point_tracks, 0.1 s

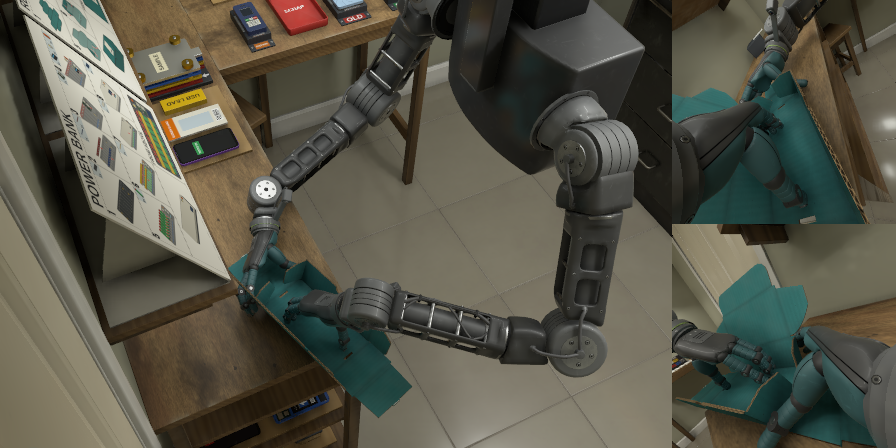R -105 141 1506, 59 80 -6, -69 47 -56, 96, tips 15 -30 111, 20 125 111, 4 127 111, -12 122 112. L -33 209 1466, -11 68 73, 78 51 -36, 96, tips 16 12 122, 22 -107 124, 4 -106 125, -13 -108 121. Base. Camera 2110, 0 -60 -80
0: (249.3, 244.7, 1.513)
1: (303.8, 277.7, 1.539)
2: (262.6, 307.1, 1.474)
3: (0.015, -0.030, 0.111)
4: (0.020, 0.125, 0.111)
5: (0.004, 0.127, 0.111)
6: (-0.012, 0.122, 0.112)
10: (324.6, 291.1, 1.379)
11: (341.4, 344.8, 1.445)
12: (296.5, 311.8, 1.488)
13: (0.016, 0.012, 0.122)
14: (0.022, -0.107, 0.124)
15: (0.004, -0.106, 0.125)
16: (-0.013, -0.108, 0.121)
base: (0.000, 0.000, 0.000)

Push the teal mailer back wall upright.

0: (249.5, 243.9, 1.514)
1: (303.7, 277.4, 1.539)
2: (262.2, 306.4, 1.474)
3: (0.016, -0.030, 0.112)
4: (0.021, 0.125, 0.111)
5: (0.004, 0.126, 0.112)
10: (325.9, 292.4, 1.384)
11: (342.4, 345.6, 1.451)
12: (297.6, 312.6, 1.492)
13: (0.018, 0.009, 0.122)
16: (-0.012, -0.108, 0.121)
